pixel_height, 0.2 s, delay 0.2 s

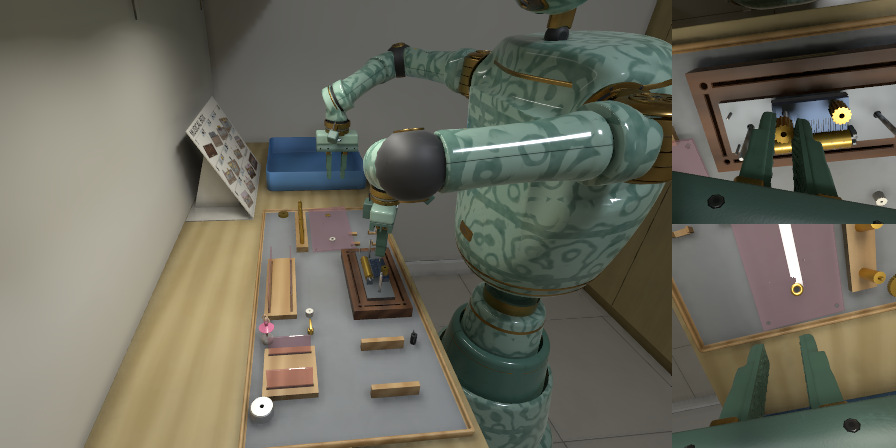R 11 431 1046, 0 100 0, -100 0 -10, 27. L 114 483 746, 0 100 0, -24 0 -97, 15. Base. Camera 570, 1 49 87, 100 -3 0

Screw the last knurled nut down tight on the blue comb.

R335173139 L381249083500500500492 B500500500
